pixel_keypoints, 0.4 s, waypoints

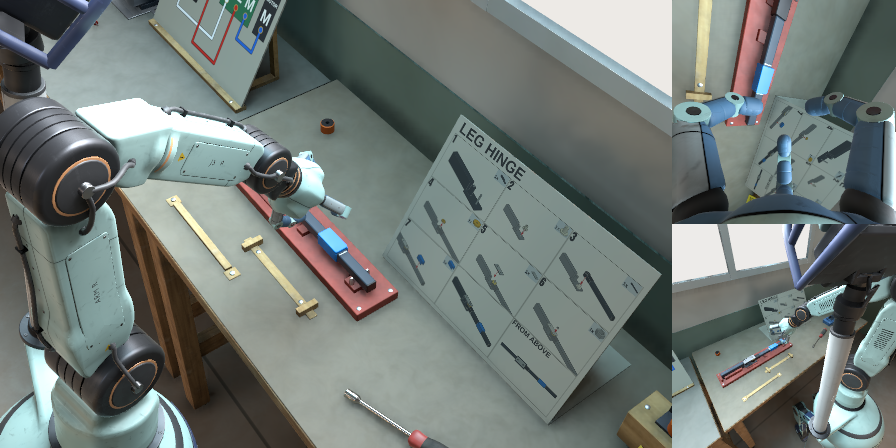R -28 -33 1360, 32 22 92, 79 -60 -13, 52, tips 0 -34 135, 29 17 135, -29 17 135. Base. Camera 1996, 1 -68 -74

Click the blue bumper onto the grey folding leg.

R450442494464484495495447493t500499501i500500500m501500500 B500500500
